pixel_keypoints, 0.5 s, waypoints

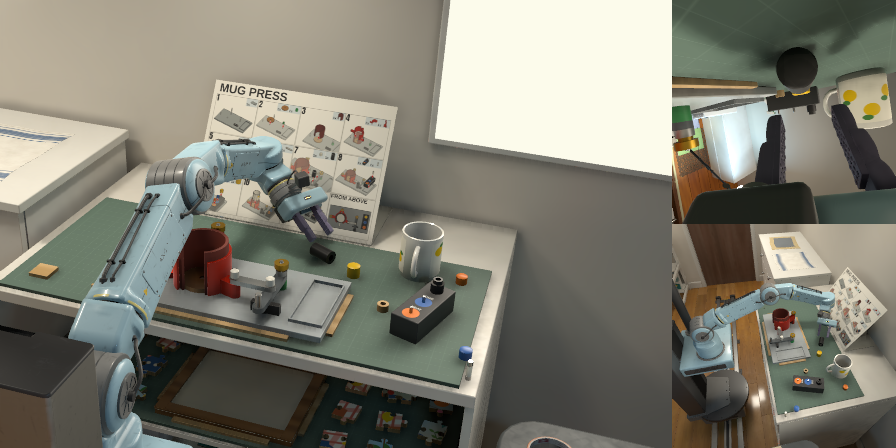R -48 21 1770, 54 81 -23, 70 -28 66, 37. Base. Camera 1762, 5 -89 -46

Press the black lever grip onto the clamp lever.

R444454505465531504486519504
